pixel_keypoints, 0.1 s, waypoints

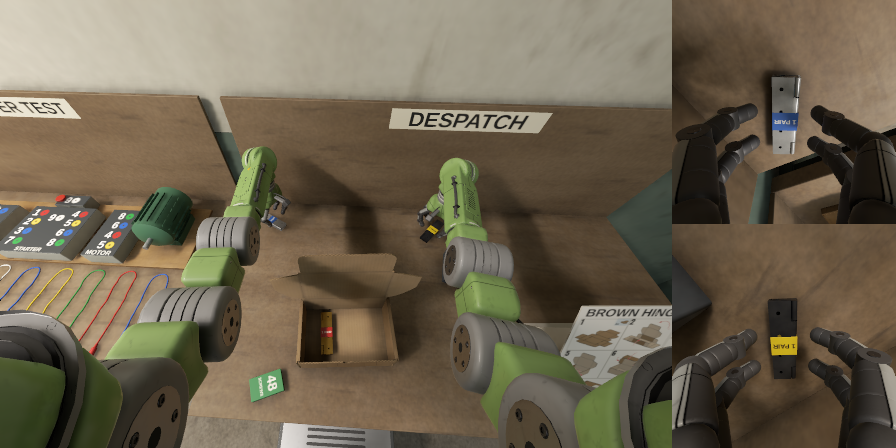R 346 8 894, 5 57 82, -70 -57 44, 52, tips 18 -34 147, 18 34 147, -18 34 146, -18 -34 147. L -231 -32 922, -6 58 82, -54 67 -51, 52, tips 18 34 147, 18 -34 147, -18 -34 147, -18 34 146. Base. Camera 1560, 0 -60 -80

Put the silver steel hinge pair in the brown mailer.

R604477524604518519585498523t500500500i500500500m500500500r500500500 L433460523430503519444481524t500500500i500499500m500500500r500500500 B500500500
